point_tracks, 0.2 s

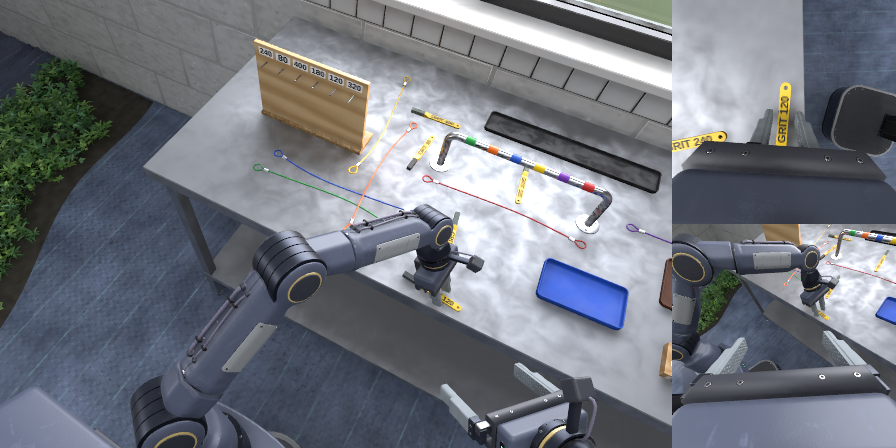R 208 221 653, -33 -25 91, 94 -15 30, 110. L 236 157 1058, 25 68 69, -58 68 -46, 31. Base. Camera 985, 3 -54 -84
0: (549.5, 441.6, 0.544)
1: (444.1, 395.4, 0.634)
2: (523.8, 371.6, 0.673)
10: (434.5, 259.2, 0.976)
11: (434.9, 301.6, 1.046)
12: (445.8, 284.6, 1.070)
base: (0.000, 0.000, 0.000)

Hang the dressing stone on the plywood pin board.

0: (549.5, 441.8, 0.544)
1: (444.1, 395.5, 0.634)
2: (523.9, 371.6, 0.673)
10: (434.5, 259.9, 0.978)
11: (435.6, 300.9, 1.050)
12: (445.1, 286.1, 1.070)
base: (0.000, 0.000, -0.001)
